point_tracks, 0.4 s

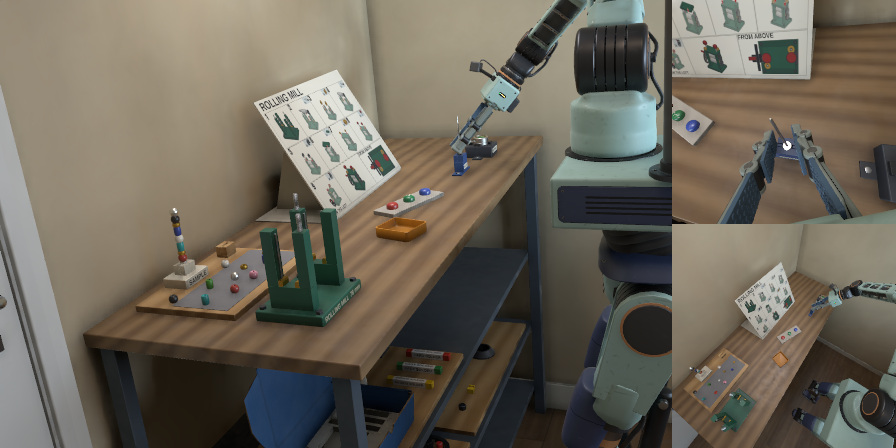R 300 -197 1896, -57 76 29, 5 -32 94, 25. Base. Camera 516, -12 -94 -31
0: (489.9, 101.8, 1.861)
1: (459.6, 143.9, 1.875)
2: (457.8, 139.8, 1.918)
base: (0.000, 0.000, 0.000)

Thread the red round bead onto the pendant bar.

0: (505.1, 88.9, 1.837)
1: (474.5, 131.9, 1.850)
2: (472.1, 127.9, 1.892)
